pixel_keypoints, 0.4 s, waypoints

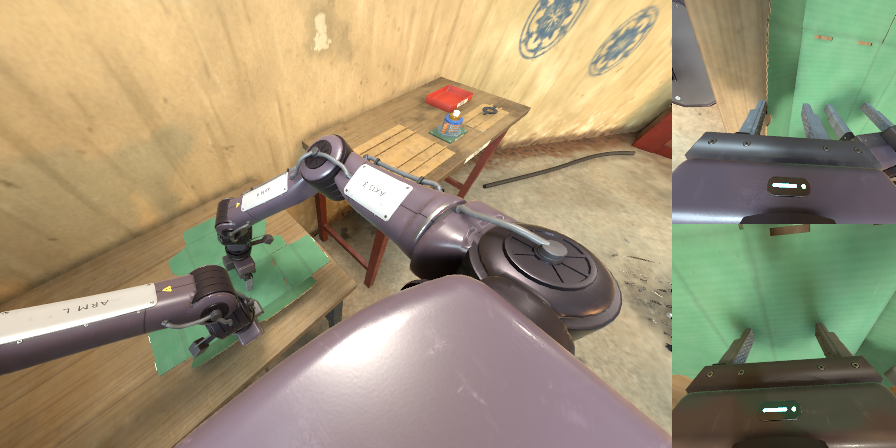R -306 170 734, -21 71 67, 61 63 -48, 89. L -231 261 608, -15 43 89, -59 -76 27, 51. Base. Head -38 53. Camera 703, 0 -61 -80

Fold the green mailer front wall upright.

R405546516401560517416600511 L391627494397616493408645502
